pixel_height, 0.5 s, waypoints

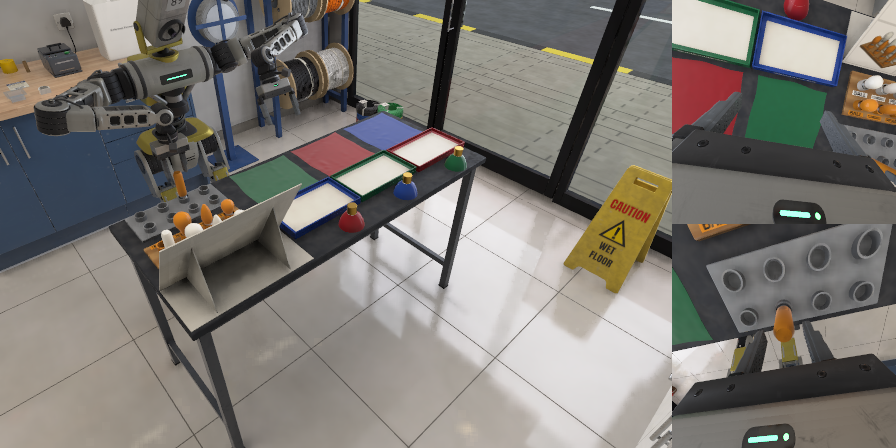R -546 829 1279, 0 100 -1, -75 -1 -66, 50. L -183 702 1436, 31 88 -36, -75 0 -66, 110. Base. Camera 967, 0 64 77, 100 0 0

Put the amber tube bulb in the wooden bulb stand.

R179181091500500500500 L283116265 B500500500
